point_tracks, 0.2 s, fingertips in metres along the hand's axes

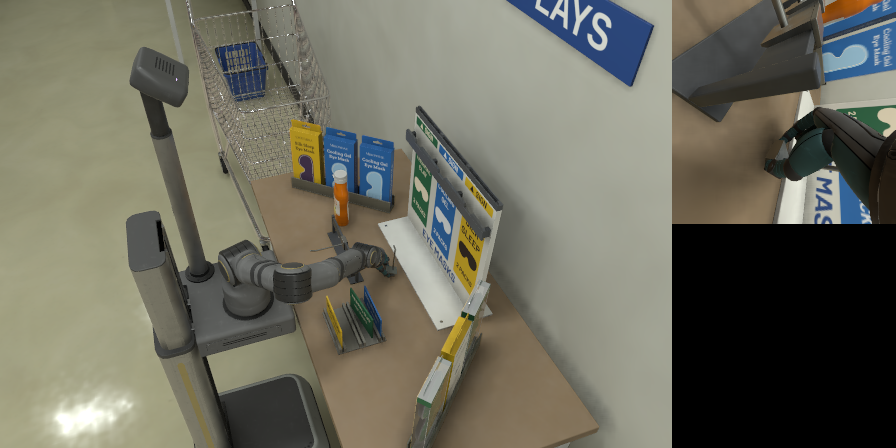R 162 144 1797, 49 66 57, 5 -67 74, 15, tips 13 19 104, 13 56 105, 6 37 54. Base. Camera 1344, -3 -73 -68
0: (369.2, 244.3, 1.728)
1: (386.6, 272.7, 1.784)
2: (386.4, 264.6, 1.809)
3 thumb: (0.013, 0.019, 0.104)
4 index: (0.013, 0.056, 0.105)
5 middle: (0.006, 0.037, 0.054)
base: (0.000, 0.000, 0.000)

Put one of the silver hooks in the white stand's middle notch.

0: (372.7, 236.9, 1.714)
1: (390.2, 264.0, 1.775)
2: (389.3, 259.7, 1.790)
3 thumb: (0.013, 0.027, 0.102)
4 index: (0.014, 0.049, 0.103)
